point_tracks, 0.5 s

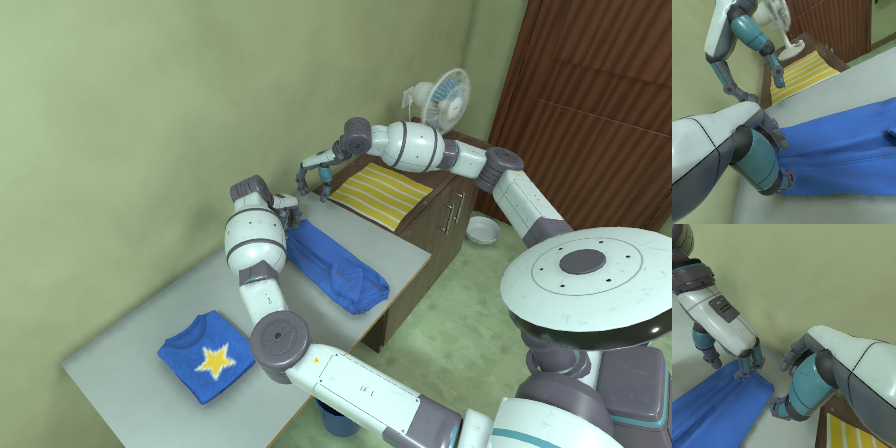R -73 -100 1303, -11 84 53, -86 -35 37, 50, tips 22 22 154, 30 92 155, 6 93 155. L -153 18 1282, 2 74 67, -45 61 -66, 38, tips 22 -30 153, 30 -86 154, 6 -90 154. Camera 970, 0 -73 -69
0: (315.8, 158.2, 1.239)
1: (321.9, 195.8, 1.290)
2: (303.7, 188.8, 1.316)
3: (0.022, 0.022, 0.154)
4: (0.030, 0.092, 0.155)
5: (0.006, 0.093, 0.155)
10: (283.4, 199.6, 1.201)
11: (282.5, 234.4, 1.263)
12: (291.9, 223.3, 1.301)
13: (0.022, -0.030, 0.153)
14: (0.030, -0.086, 0.154)
15: (0.006, -0.090, 0.154)

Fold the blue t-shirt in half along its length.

0: (313.1, 160.6, 1.249)
1: (317.1, 196.9, 1.303)
2: (303.5, 191.8, 1.323)
3: (0.022, 0.036, 0.151)
4: (0.030, 0.082, 0.153)
5: (0.006, 0.087, 0.153)
10: (274.5, 197.2, 1.187)
11: (278.3, 233.7, 1.244)
12: (284.4, 220.4, 1.289)
13: (0.022, -0.026, 0.153)
14: (0.030, -0.090, 0.155)
15: (0.006, -0.089, 0.154)
